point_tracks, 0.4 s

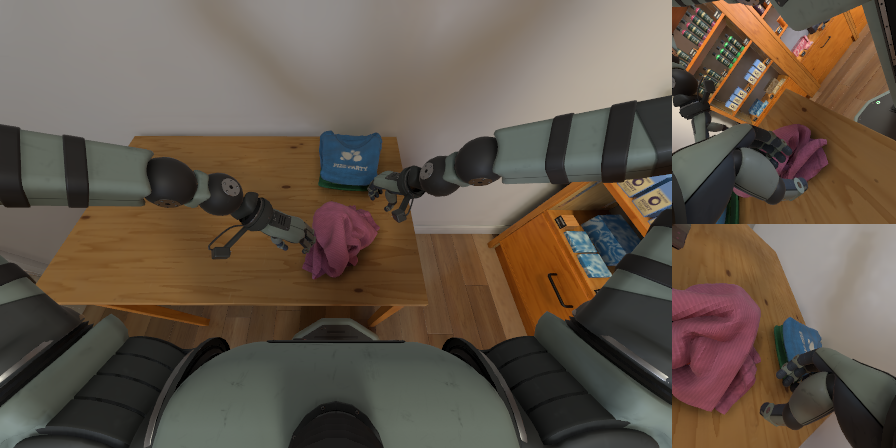R 115 -57 581, 0 49 87, -61 -69 39, 34, tips 12 16 104, 18 63 105, 3 62 105, -11 63 102. L -94 54 513, 1 50 87, -100 -5 4, 32, tips 12 -17 105, 18 -62 105, 3 -62 105, -10 -62 102. Base. Head 0 60. Camera 564, 0 -50 -87
0: (389.1, 168.3, 0.476)
1: (386.8, 207.8, 0.570)
2: (372.5, 194.3, 0.591)
3: (0.012, 0.016, 0.104)
4: (0.018, 0.063, 0.105)
5: (0.003, 0.062, 0.105)
6: (-0.011, 0.063, 0.102)
10: (282.9, 220.1, 0.409)
11: (282.6, 246.1, 0.514)
12: (305.2, 247.3, 0.512)
13: (0.012, -0.017, 0.105)
14: (0.018, -0.062, 0.105)
15: (0.003, -0.062, 0.105)
16: (-0.010, -0.062, 0.102)
base: (0.000, 0.000, 0.000)
head: (0.001, 1.049)

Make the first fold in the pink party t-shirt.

0: (383.9, 178.2, 0.491)
1: (382.4, 215.2, 0.585)
2: (368.7, 201.6, 0.606)
4: (0.018, 0.062, 0.105)
10: (293.9, 235.8, 0.421)
11: (291.7, 256.6, 0.528)
12: (313.1, 260.9, 0.523)
16: (-0.010, -0.061, 0.102)
